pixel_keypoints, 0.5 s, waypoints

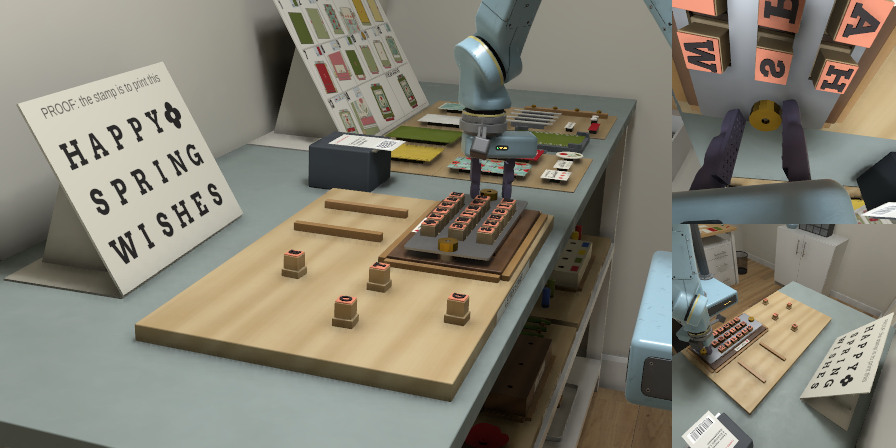R 213 -51 1480, -2 95 30, -100 -1 -5, 35. Camera 1287, 2 -95 -31

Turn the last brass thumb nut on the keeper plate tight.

R654332489654445506645460474
